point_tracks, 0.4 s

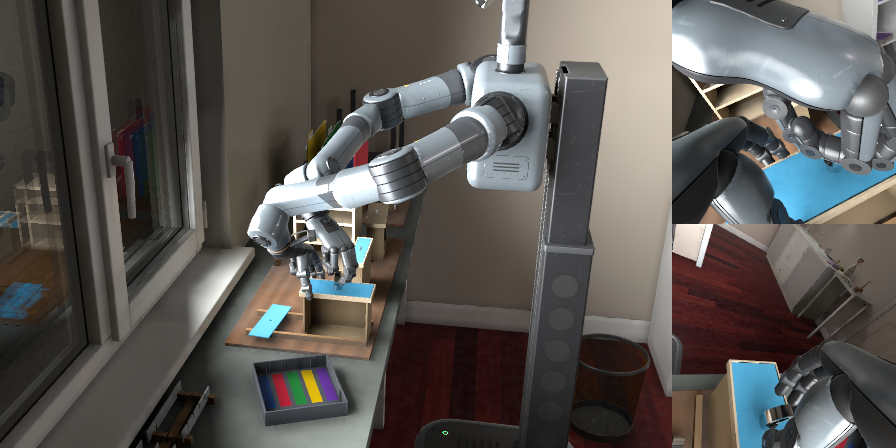R 5 113 1871, 0 93 37, 63 29 -72, 36, tips 17 21 123, 26 73 125, 6 73 124, -13 40 66. L -53 141 1894, 29 91 30, -20 36 -91, 70, tips 17 -3 124, 27 -90 125, 6 -90 125, -14 -43 57. Base. Camera 967, 1 -93 -37
0: (337.4, 223.8, 1.826)
1: (329.6, 268.5, 1.891)
2: (345.2, 276.6, 1.850)
3: (0.017, 0.021, 0.123)
4: (0.026, 0.073, 0.125)
5: (0.006, 0.073, 0.124)
6: (-0.013, 0.040, 0.066)
10: (296.2, 236.9, 1.858)
11: (307.6, 292.5, 1.853)
12: (316.3, 275.6, 1.935)
13: (0.017, -0.003, 0.124)
14: (0.027, -0.090, 0.125)
15: (0.006, -0.090, 0.125)
16: (-0.014, -0.043, 0.057)
base: (0.000, 0.000, 0.000)

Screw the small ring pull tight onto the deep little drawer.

0: (338.0, 223.8, 1.826)
1: (329.0, 268.7, 1.889)
2: (346.1, 276.5, 1.851)
3: (0.017, 0.020, 0.124)
5: (0.006, 0.073, 0.125)
6: (-0.013, 0.040, 0.067)
10: (296.3, 236.7, 1.858)
11: (308.5, 290.8, 1.859)
12: (315.7, 276.7, 1.928)
13: (0.021, -0.044, 0.118)
14: (0.027, -0.069, 0.124)
15: (0.004, -0.070, 0.122)
16: (-0.013, -0.043, 0.057)
